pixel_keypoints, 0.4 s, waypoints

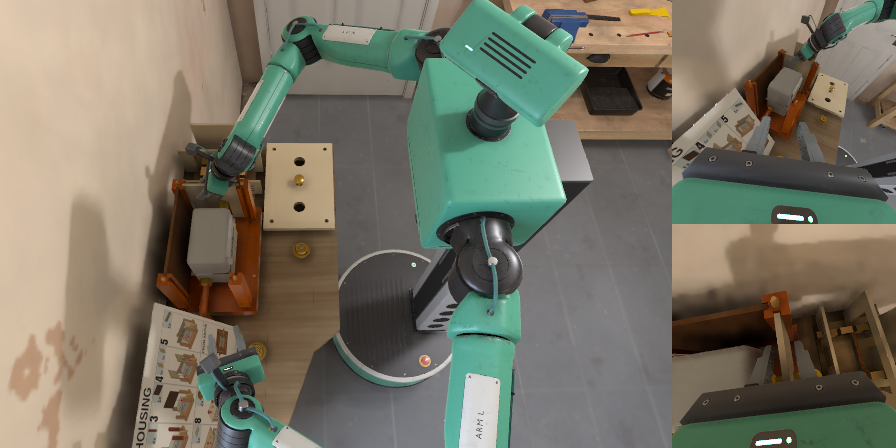R -366 -93 1236, -61 37 70, -3 -90 44, 30. L -222 226 899, -32 -48 82, 94 -29 19, 40. Base. Camera 1283, 5 -44 -90

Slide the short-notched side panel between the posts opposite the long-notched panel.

R385417496366458497367434497 L397736500 B500500500
